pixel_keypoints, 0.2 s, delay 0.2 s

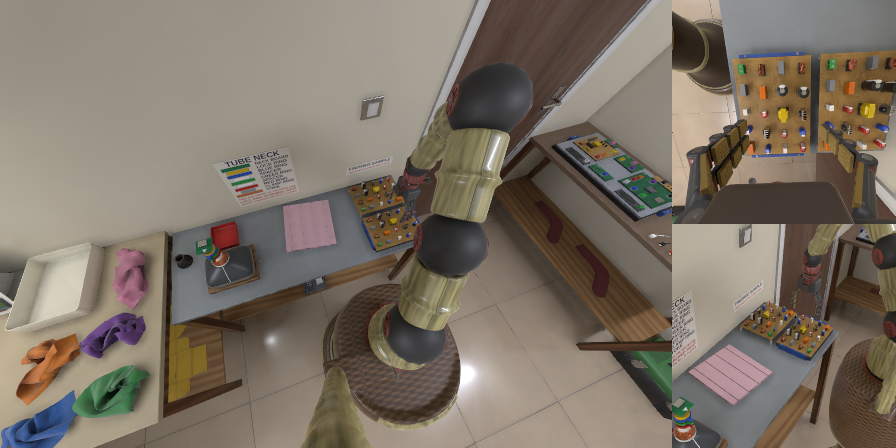R 280 -69 1006, 0 48 88, -32 -83 46, 110. Camera 1004, 0 -48 -88

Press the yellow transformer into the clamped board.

done
